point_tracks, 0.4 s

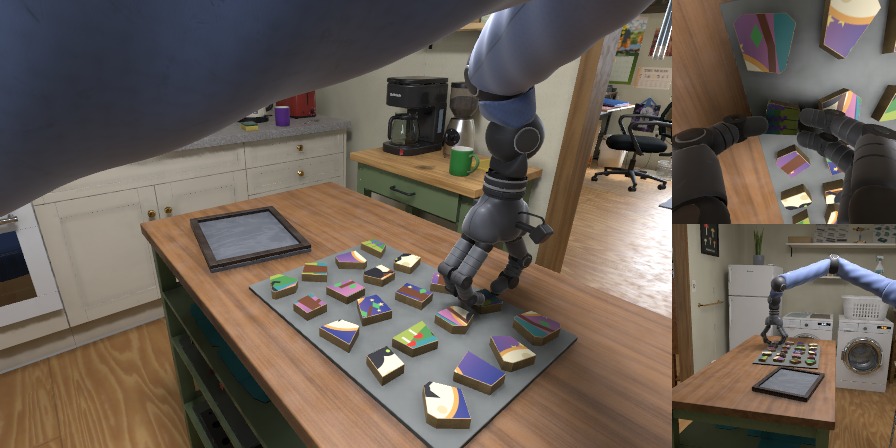R 245 118 677, -3 92 39, -90 15 -41, 36, tips 0 -31 161, 15 27 160, -15 27 160. Base. Camera 403, 0 -92 -39
0: (495.1, 227.6, 0.630)
1: (494.4, 290.2, 0.688)
2: (469.4, 297.6, 0.665)
3: (0.000, -0.031, 0.161)
4: (0.015, 0.027, 0.160)
5: (-0.015, 0.027, 0.160)
base: (0.000, 0.000, 0.000)

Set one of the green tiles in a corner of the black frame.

0: (494.6, 228.5, 0.632)
1: (496.0, 290.3, 0.691)
2: (466.8, 298.9, 0.665)
3: (0.000, -0.035, 0.159)
4: (0.015, 0.033, 0.160)
5: (-0.015, 0.033, 0.160)
